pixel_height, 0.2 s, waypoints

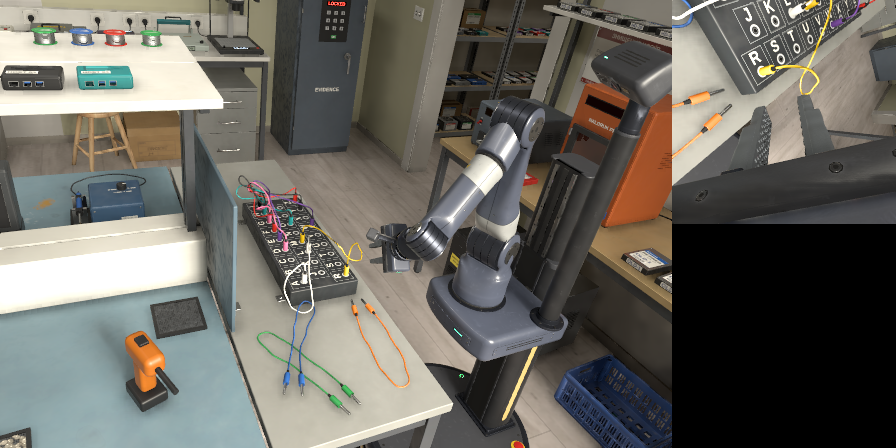R 183 729 1075, -35 65 67, -13 -74 66, 27. Base. Camera 924, 6 52 85, 99 -12 0

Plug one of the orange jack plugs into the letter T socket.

R376253195506485491500 B500500500
